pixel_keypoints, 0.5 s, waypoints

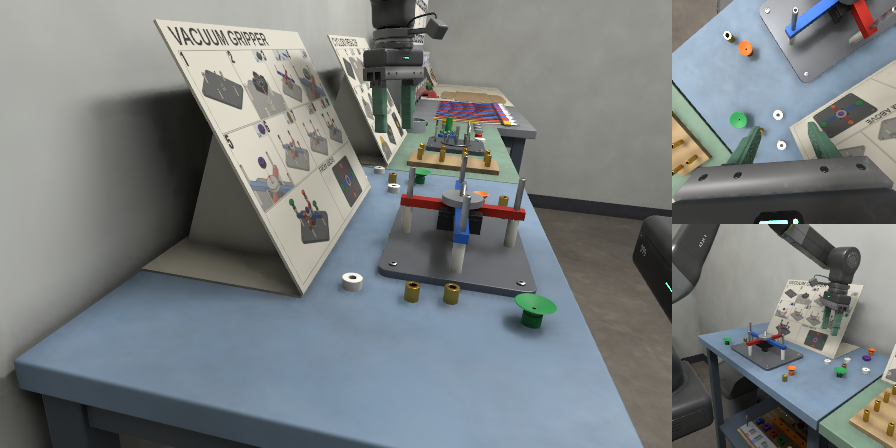R 102 -174 823, 5 96 27, -68 23 -70, 67. Camera 257, 5 -93 -36

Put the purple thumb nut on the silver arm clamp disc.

R508277637528370613492375638
